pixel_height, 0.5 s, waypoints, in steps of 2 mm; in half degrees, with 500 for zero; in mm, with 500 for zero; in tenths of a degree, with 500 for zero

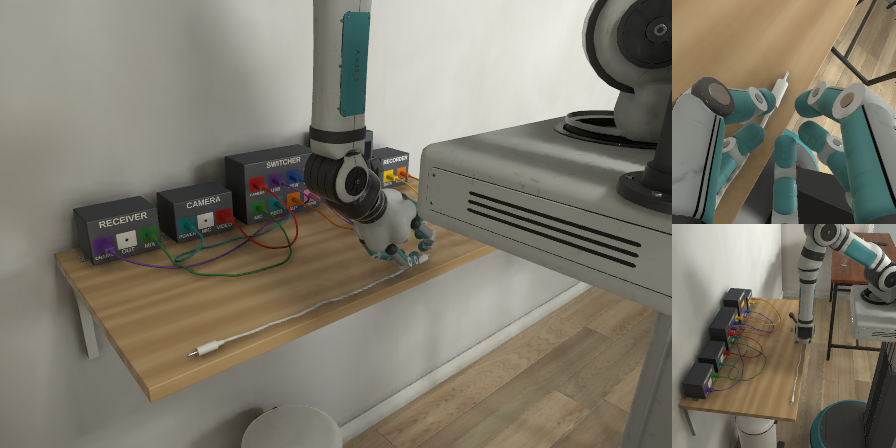R 135 365 806, 52 66 54, 54 24 -81, 26, tips 0 -24 147, 23 -4 147, 11 17 147, -10 16 147, -23 -6 147. Base. Camera 1336, 0 38 93, 100 -1 0

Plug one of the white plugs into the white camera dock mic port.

R409245485500499500501t500502500i498497500m501500500r499500500l503500500 B500500500
